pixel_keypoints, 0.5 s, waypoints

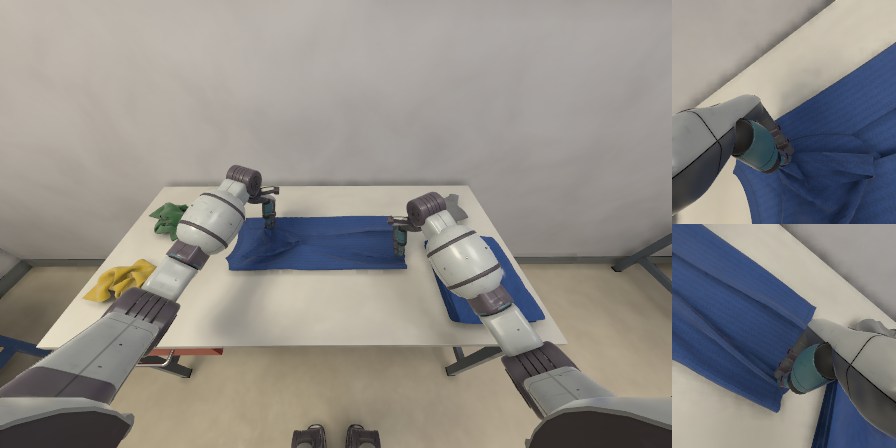R 240 101 853, 1 89 45, -1 -45 89, 0, tips 18 51 153, 30 59 154, 5 65 155. L -271 1 924, 1 89 46, 0 46 -89, 0, tips 20 -49 153, 30 -58 154, 7 -62 153. Base. Head 0 48. Camera 1543, 0 -67 -74

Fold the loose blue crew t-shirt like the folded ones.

R565496502562541496561535508t507537482i498478489m501487493 L430459506433501507434497507t506466484i497522489m501509495 B500500500
